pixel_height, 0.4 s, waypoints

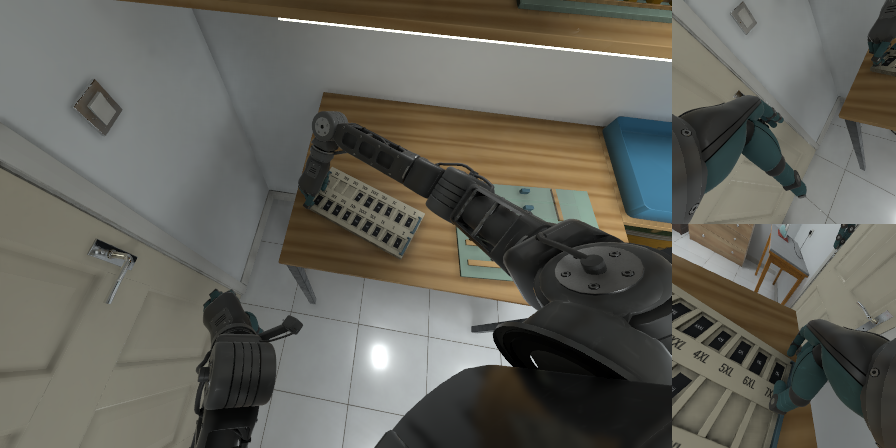R -56 728 412, 0 100 1, -52 0 -85, 29, tips 17 17 107, 16 77 108, 7 44 66, -10 41 59. L -181 577 54, 0 100 0, 71 0 -71, 96, tips 15 12 123, 21 -106 124, 4 -106 125, -13 -107 122. Base. Head -45 66. Camera 756, 0 91 41, 100 0 0

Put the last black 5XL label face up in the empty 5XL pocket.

R329194062500539501501t499500499i500501500m500500508r500499507 L245316179 B500500500 E501500
